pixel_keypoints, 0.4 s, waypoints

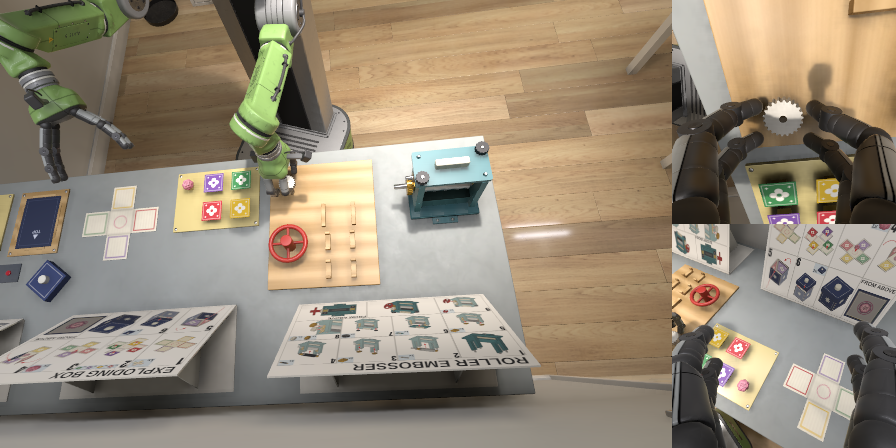R -504 -134 807, 43 85 30, -87 48 -11, 126, tips 18 -74 147, 18 74 147, -18 74 147, -18 -74 147. L -129 -111 997, 12 34 93, -9 94 -33, 40, tips 19 28 146, 18 -28 147, -18 -28 147, -18 28 147. Base. Camera 918, -12 -33 -94

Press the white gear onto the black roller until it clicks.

R220320500290378500224426500r500500500 L438403515448452514451421513t501500500i500500500m500499499r500500500 B500500500
